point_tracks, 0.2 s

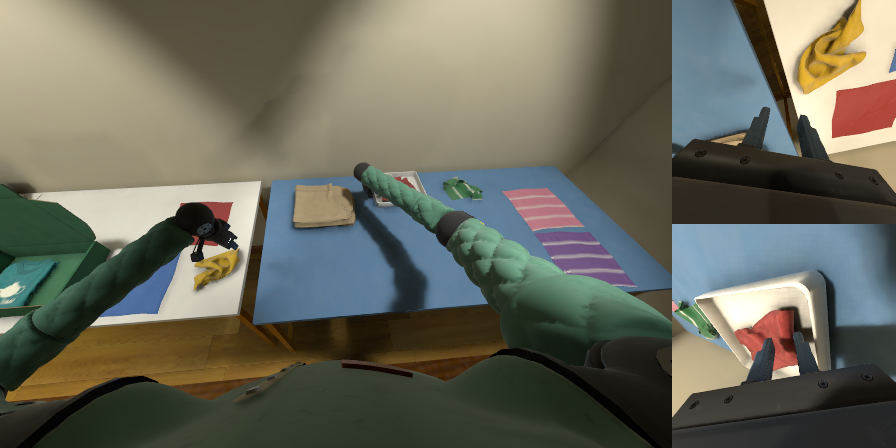R 244 -167 1169, 58 32 75, -80 38 46, 28. L -371 68 776, -2 39 92, -90 -40 15, 39. Base. Camera 1666, 0 -61 -79
0: (371.1, 180.4, 1.079)
1: (385.9, 188.9, 1.158)
2: (377.7, 193.0, 1.180)
10: (211.0, 230.1, 0.666)
11: (220.9, 239.0, 0.781)
12: (235.1, 246.1, 0.772)
base: (0.000, 0.000, 0.000)

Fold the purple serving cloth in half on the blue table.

0: (369.7, 176.6, 1.052)
1: (384.4, 185.9, 1.133)
2: (375.9, 190.0, 1.154)
10: (211.0, 230.2, 0.666)
11: (220.9, 239.0, 0.781)
12: (235.1, 246.1, 0.772)
